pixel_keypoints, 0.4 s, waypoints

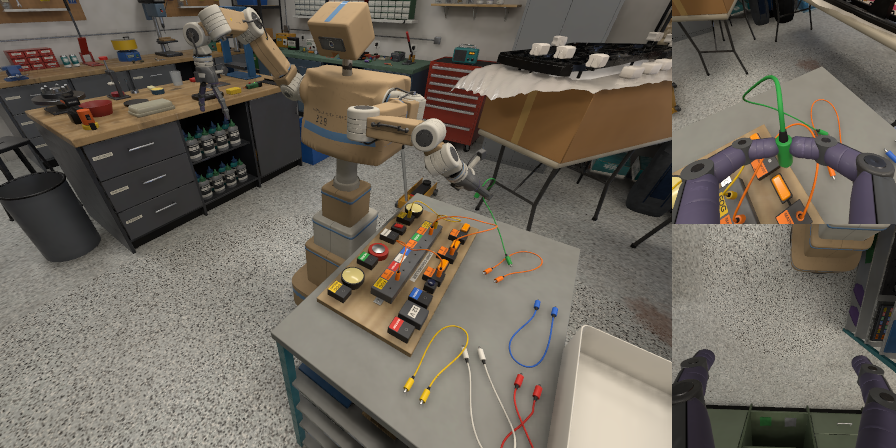R -438 -405 1080, -2 81 59, 80 37 -48, 126, tips 0 -74 146, 0 74 147. L 437 -95 905, 72 28 63, 41 56 -72, 7, tips 0 12 129, 0 -11 130. Base. Camera 1551, 0 -80 -60

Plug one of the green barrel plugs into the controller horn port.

R370277501i500500500 L579471582606481570602476562t500483488i500528478 B500500500
